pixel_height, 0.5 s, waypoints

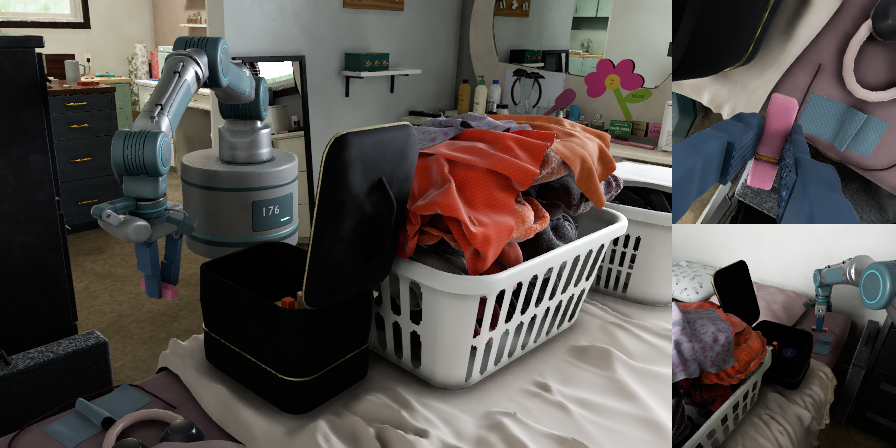R -309 443 947, -1 100 7, -51 5 -86, 19. Camera 647, 1 32 95, 100 -2 0

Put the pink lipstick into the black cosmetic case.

R193247272510427503492
